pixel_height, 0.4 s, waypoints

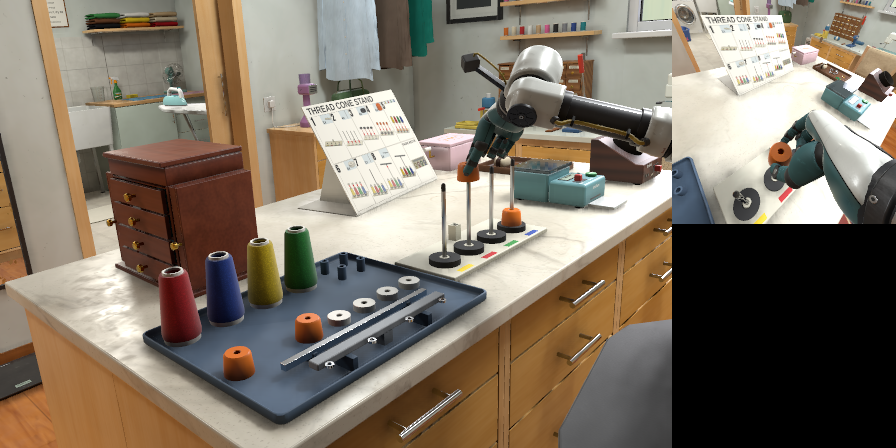R 231 238 1095, -46 88 11, 23 0 97, 19, tips 15 23 124, 15 69 125, 7 45 63, -10 43 56, -22 41 51. Base. Camera 416, -2 29 96, 100 7 0

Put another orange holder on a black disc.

R468204103500499500485t501515497i502486496m500500500r500500500l500500500 B500500500
